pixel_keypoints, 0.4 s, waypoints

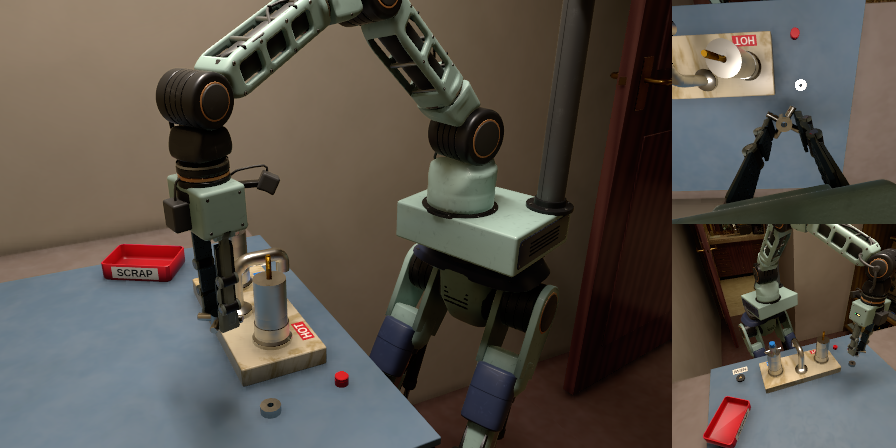R -157 112 795, 2 92 40, 62 30 -73, 36. Base. Camera 581, 0 -92 -39

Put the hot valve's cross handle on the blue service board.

R370608521377717503379729534
